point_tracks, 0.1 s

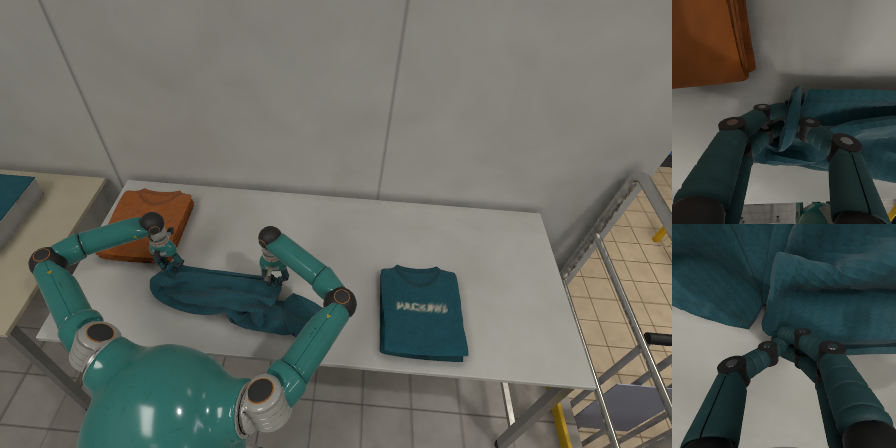R -207 199 1502, -3 67 74, -99 -11 6, 0, tips 0 -3 144, 12 1 146, -12 1 146. L -583 153 1545, -3 66 75, 98 15 -10, 0, tips 0 14 145, 12 -4 146, -12 -2 147. Base. Camera 1332, 4 -67 -74
0: (272.2, 259.6, 1.413)
1: (277.8, 281.1, 1.502)
2: (272.0, 280.4, 1.503)
3: (0.000, -0.003, 0.144)
4: (0.012, 0.001, 0.146)
5: (-0.012, 0.001, 0.146)
10: (161.1, 245.0, 1.456)
11: (173.0, 266.7, 1.544)
12: (167.6, 265.8, 1.546)
13: (0.000, 0.014, 0.145)
14: (0.012, -0.004, 0.146)
15: (-0.012, -0.002, 0.147)
base: (0.000, 0.000, 0.000)

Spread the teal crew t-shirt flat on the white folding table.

0: (271.6, 255.9, 1.397)
1: (277.6, 277.7, 1.486)
2: (271.8, 277.1, 1.487)
3: (0.000, 0.023, 0.126)
4: (0.012, -0.020, 0.133)
5: (-0.012, -0.020, 0.133)
10: (158.6, 238.7, 1.428)
11: (170.8, 261.1, 1.517)
12: (165.4, 260.2, 1.519)
13: (0.000, -0.016, 0.128)
14: (0.012, 0.018, 0.133)
15: (-0.012, 0.022, 0.132)
